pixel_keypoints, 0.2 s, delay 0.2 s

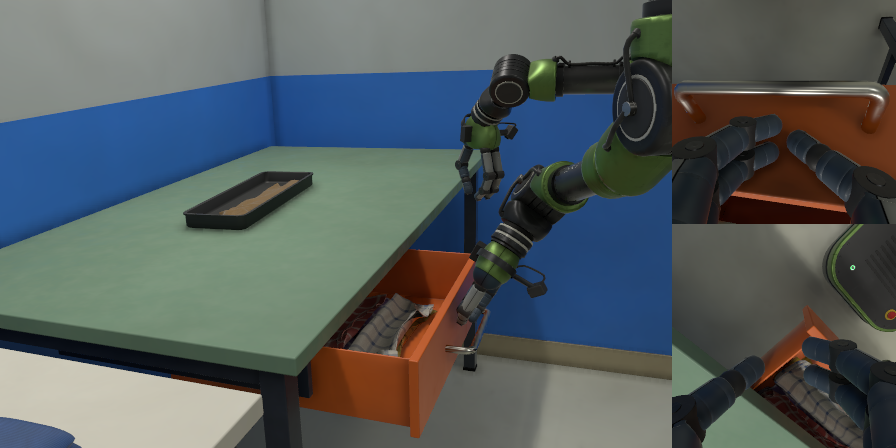R 284 -70 1324, -1 95 31, 48 28 -83, 28, tips 0 -23 145, 12 22 147, -12 22 147. L 218 151 1093, -29 76 59, -54 37 -75, 4, tips 0 11 146, 12 -10 147, -12 -11 147. Base. Camera 1204, -5 -96 -28

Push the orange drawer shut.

R643360500629442502647452498t500500500i500500500m500500500 L633555519596631518602624515t500500500i500500500m500503499 B500500500
